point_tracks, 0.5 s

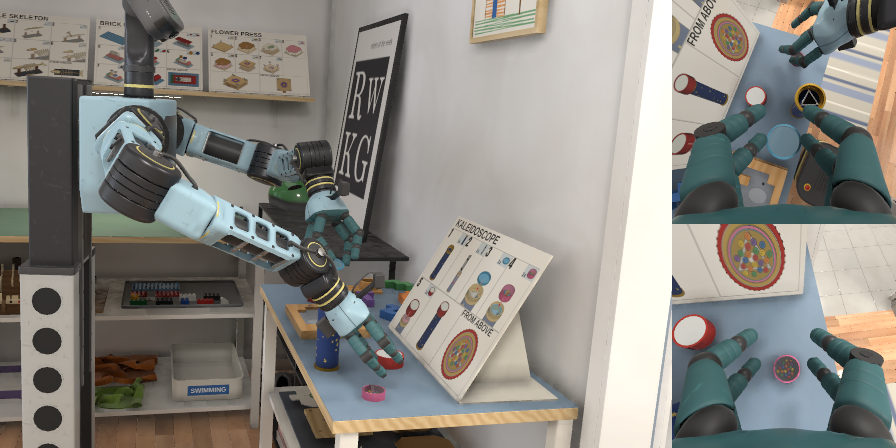R 83 229 1243, 62 75 22, 14 17 -98, 54, tips 19 -35 131, 19 35 131, -19 35 131, -19 -35 131. L 4 65 1408, 23 92 -31, -85 4 -52, 37, tips 19 27 131, 19 -27 131, -19 -27 131, -19 27 131. Camera 501, 5 -98 -17
0: (339.7, 304.9, 1.217)
1: (378.5, 347.6, 1.280)
2: (387.1, 362.6, 1.207)
3: (0.019, -0.035, 0.131)
4: (0.019, 0.035, 0.131)
5: (-0.019, 0.035, 0.131)
6: (-0.019, -0.035, 0.131)
10: (323.2, 200.4, 1.445)
11: (324.6, 257.0, 1.393)
12: (349.3, 255.1, 1.423)
13: (0.019, 0.027, 0.131)
14: (0.019, -0.027, 0.131)
15: (-0.019, -0.027, 0.131)
16: (-0.019, 0.027, 0.131)

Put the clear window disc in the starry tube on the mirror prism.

0: (339.7, 304.9, 1.217)
1: (378.5, 347.6, 1.279)
2: (387.1, 362.5, 1.207)
4: (0.019, 0.035, 0.132)
5: (-0.019, 0.036, 0.132)
6: (-0.019, -0.035, 0.132)
10: (324.7, 212.5, 1.372)
11: (320.6, 273.5, 1.324)
12: (348.6, 271.8, 1.348)
13: (0.019, 0.027, 0.132)
15: (-0.019, -0.025, 0.131)
16: (-0.019, 0.025, 0.130)
